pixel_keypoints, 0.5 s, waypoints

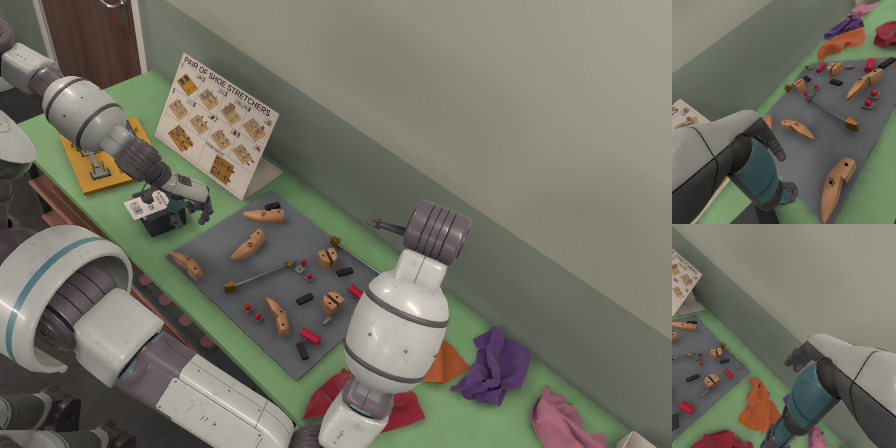R 159 79 1097, -13 66 74, 46 -62 64, 119, tips 21 -14 152, 30 130 154, 6 130 155. L -392 -8 1536, -17 67 72, -91 17 -37, 23, tips 22 -27 153, 22 -86 154, 9 -54 93. Base. Camera 1303, 13 -66 -74

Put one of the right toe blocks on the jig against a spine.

R596499501567598501593526501 L410520457398566460418562460t500500500i499497500m500500501 B500500500
